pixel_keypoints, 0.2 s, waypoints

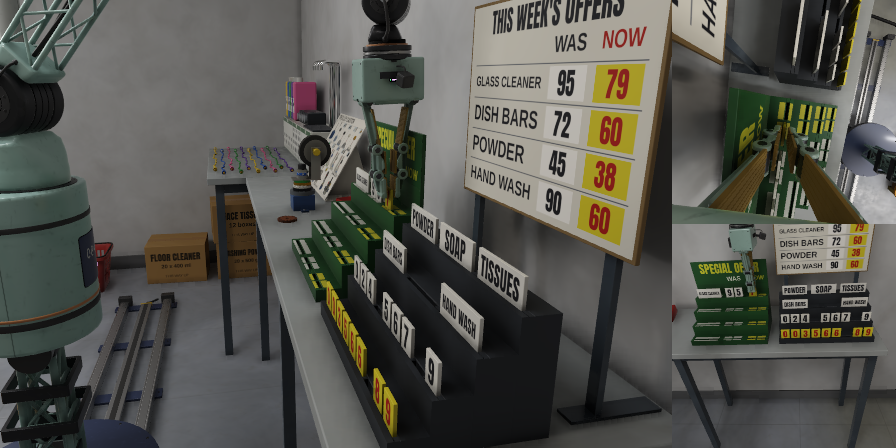R 104 -76 1073, 4 96 27, -98 9 -19, 13. Camera 1245, 0 -96 -26

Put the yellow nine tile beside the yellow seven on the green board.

R551346499560437500542439498
